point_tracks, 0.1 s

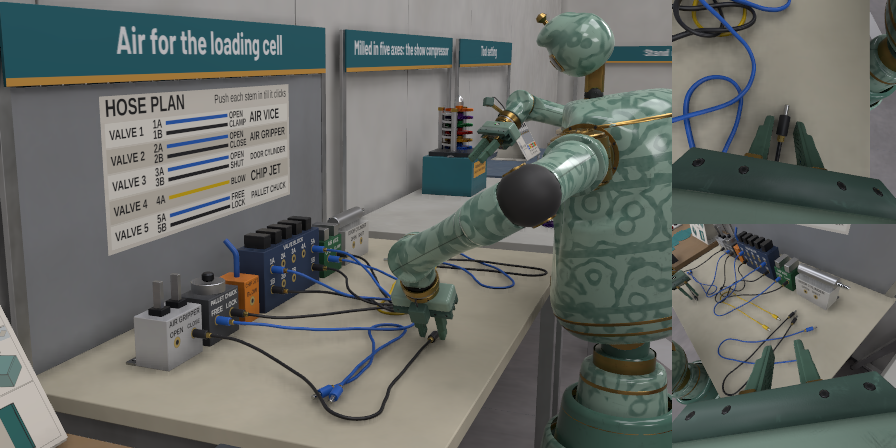R 385 -181 2223, -65 71 -27, -52 -16 84, 28. L 184 204 1561, 24 70 67, 91 8 -41, 28. Base. Camera 532, 0 -98 -20
0: (503.1, 126.3, 2.256)
1: (482.8, 157.1, 2.203)
2: (471.0, 155.5, 2.244)
10: (421.1, 289.0, 1.481)
11: (444.0, 331.6, 1.551)
12: (419.6, 328.3, 1.571)
base: (0.000, 0.000, 0.000)

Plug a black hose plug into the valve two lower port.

0: (503.1, 126.4, 2.256)
1: (482.8, 157.2, 2.203)
2: (470.9, 155.6, 2.244)
10: (421.0, 293.0, 1.482)
11: (443.7, 335.5, 1.552)
12: (419.4, 332.1, 1.572)
